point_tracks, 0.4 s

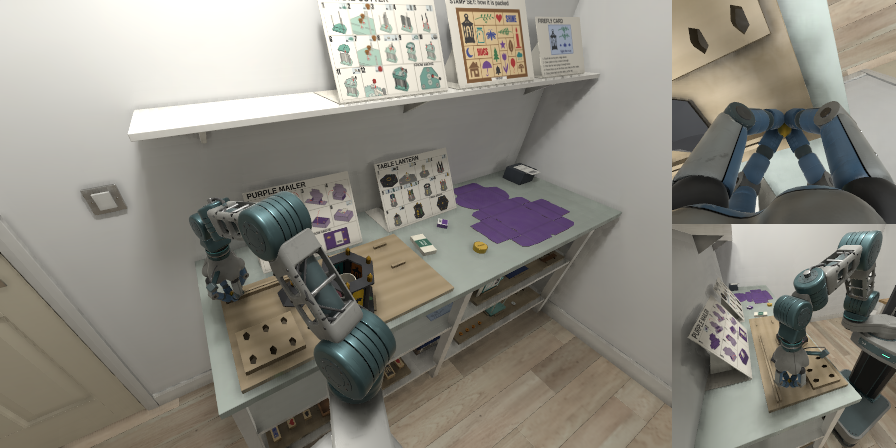R -311 209 836, -1 81 58, -77 -37 52, 9, tips 0 -13 157, 13 0 157, 0 15 157, -15 0 157. Base. Camera 753, 0 -81 -58
0: (221.9, 263.6, 0.766)
1: (233.8, 295.4, 0.828)
2: (228.2, 290.5, 0.843)
3: (0.000, -0.013, 0.157)
4: (0.013, 0.000, 0.157)
5: (0.000, 0.015, 0.157)
6: (-0.015, 0.000, 0.157)
base: (0.000, 0.000, 0.000)

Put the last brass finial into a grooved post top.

0: (249.1, 250.1, 0.737)
1: (258.5, 283.5, 0.801)
2: (254.2, 280.1, 0.811)
3: (0.000, -0.004, 0.153)
4: (0.002, 0.000, 0.151)
5: (0.000, 0.003, 0.151)
6: (-0.004, 0.000, 0.151)
